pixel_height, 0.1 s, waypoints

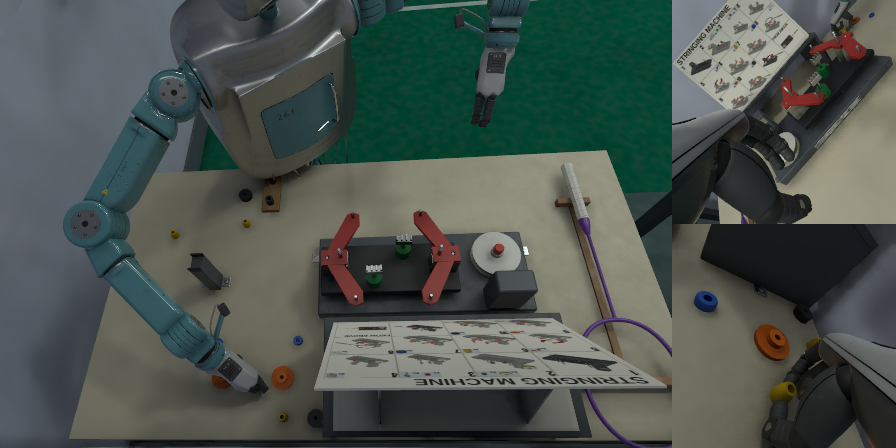R -278 976 129, 0 100 0, 77 0 -64, 6, tips 18 32 106, 18 62 108, 6 44 67. L 257 708 649, 0 100 0, 15 0 99, 40, tips 15 -19 124, 24 -74 125, 6 -74 125. Base. Camera 972, -8 88 47, 100 9 0

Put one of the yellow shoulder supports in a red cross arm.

R252370026500500500494t500505498i501495498m500500497 L478110264501500500501t500500500i500500500m500500500 B500500500
